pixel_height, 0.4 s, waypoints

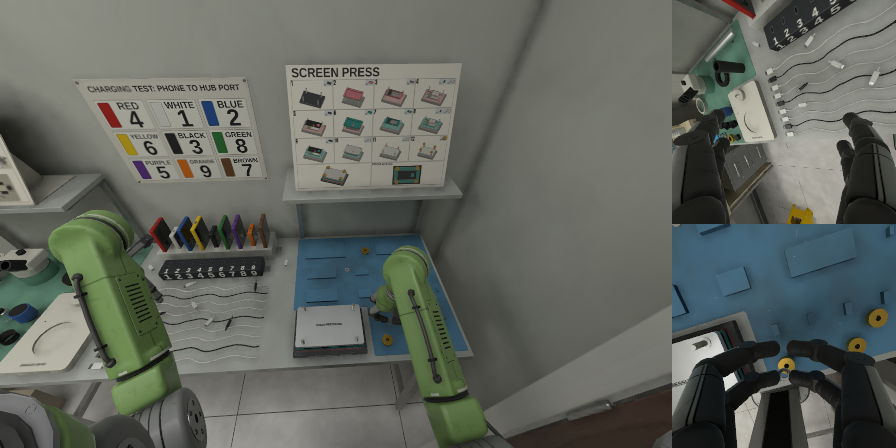R 148 641 332, 4 99 13, 98 -1 -20, 6, tips 18 -11 130, 18 11 131, -18 13 131, -18 -13 131. L -489 495 320, -46 86 21, 81 50 -29, 126, tips 18 74 147, 18 -74 146, -18 -74 146, -18 74 147. Base. Camera 719, 0 67 74, 100 0 0

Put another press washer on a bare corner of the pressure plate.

R359323090500472501501t500500501i500500500m500493496r500507496 L122288223500500500500t500500500i500500500m500500500r500500500 B500500500
